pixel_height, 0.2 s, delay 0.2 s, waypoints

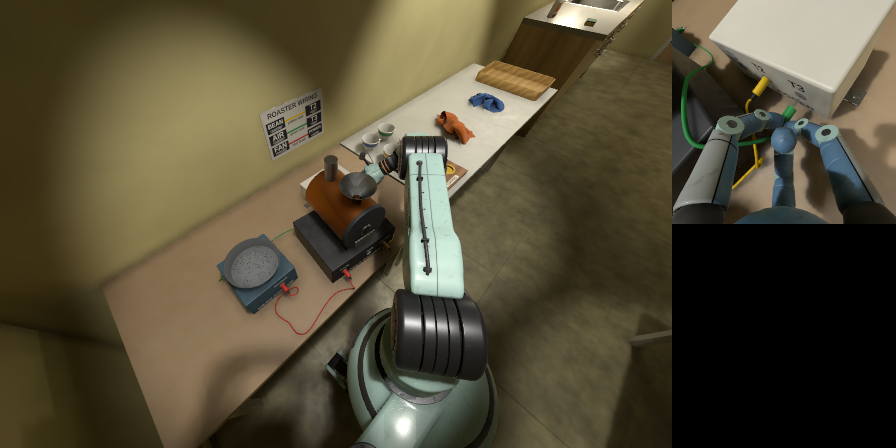R 67 721 700, -78 62 -8, 44 63 64, 11, tips 0 -10 141, -3 9 142, 18 -10 95. Base. Camera 772, 0 82 58, 100 0 0

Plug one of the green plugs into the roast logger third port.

R350187050500500500489t500512493i498485494m500500500 B500500500
